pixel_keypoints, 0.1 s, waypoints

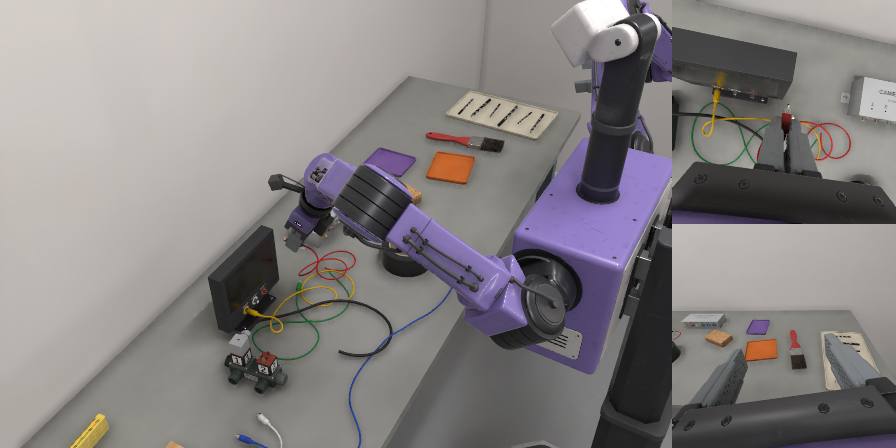R 605 -365 1735, -86 0 51, 37 -68 63, 94. L -84 37 1476, -34 59 73, 50 -55 67, 9. Base. Camera 1086, -4 -79 -61

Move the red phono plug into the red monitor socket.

R797268500741296500748258500 L463549517449591513443600518 B500500500
